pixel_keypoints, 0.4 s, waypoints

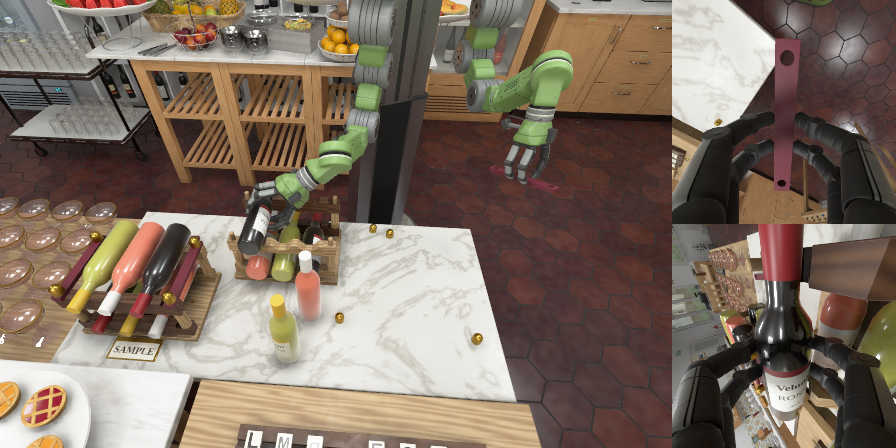R -201 -24 896, -79 55 27, 60 58 55, 49, tips 18 -32 145, 18 33 146, -18 34 146, -18 -32 146. L 494 -126 899, 2 86 51, 85 -29 45, 19, tips 18 18 144, 18 -17 145, -18 -18 145, -18 18 145. Base. Camera 809, 0 -69 -73

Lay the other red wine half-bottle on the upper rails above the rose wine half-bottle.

R459450509417479513432497503t500537483i500446471m500447472r500551472 L697360500687426497681429504t500498499i500503500m500502500r500497500 B500500500
